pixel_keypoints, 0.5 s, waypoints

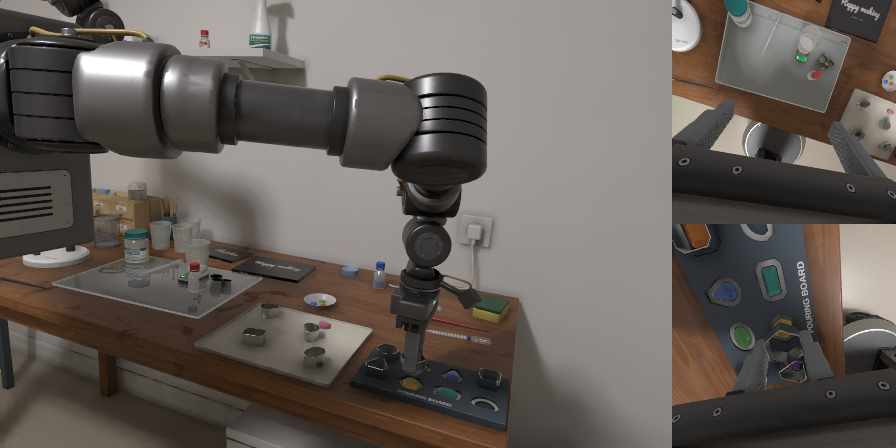R 132 229 778, -6 97 22, -39 18 -90, 37. L -469 -209 1005, 2 89 46, 96 12 -26, 110. Base. Camera 1209, 6 -97 -22

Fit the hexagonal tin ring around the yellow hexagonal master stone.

R582619507578706504572727510 L276275500 B500500500
